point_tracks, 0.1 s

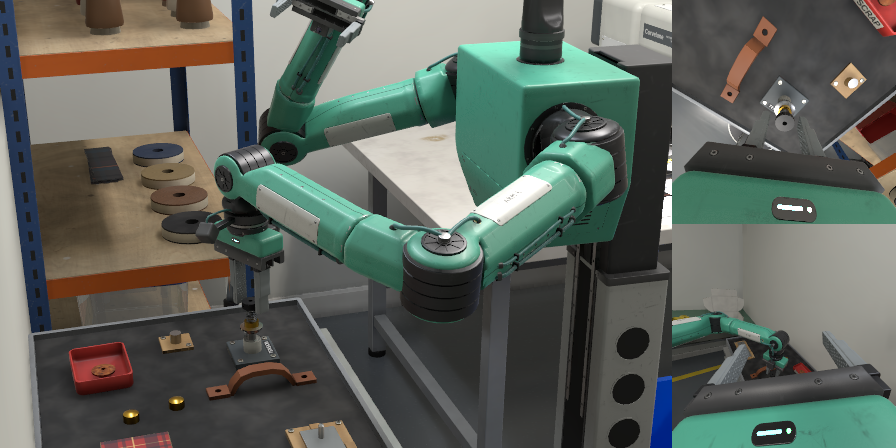R -43 -325 1757, -32 45 -83, -90 -42 12, 110. L -131 117 1667, 1 93 38, -70 -26 66, 41. Camera 817, -1 -93 -37
0: (332.4, 2.7, 1.857)
1: (344.3, 39.5, 1.750)
2: (272.8, 7.6, 1.765)
10: (246.7, 226.8, 1.622)
11: (237.1, 292.8, 1.687)
12: (262.9, 304.9, 1.647)

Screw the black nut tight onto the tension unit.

0: (332.5, 2.8, 1.857)
1: (344.4, 39.6, 1.749)
2: (272.9, 7.5, 1.765)
10: (246.6, 226.9, 1.622)
11: (231.7, 296.7, 1.675)
12: (268.8, 301.2, 1.658)
